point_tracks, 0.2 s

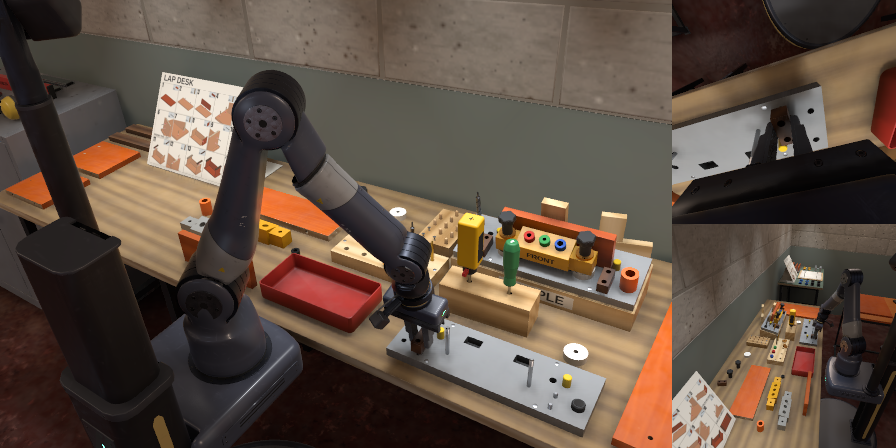R 163 218 1188, 19 72 67, -82 -26 51, 21. Base. Camera 899, -9 -83 -55
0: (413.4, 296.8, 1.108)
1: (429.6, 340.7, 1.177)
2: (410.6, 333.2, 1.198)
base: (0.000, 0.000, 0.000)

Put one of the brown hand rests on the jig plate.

0: (413.1, 300.4, 1.112)
1: (427.0, 342.9, 1.185)
2: (412.6, 337.1, 1.201)
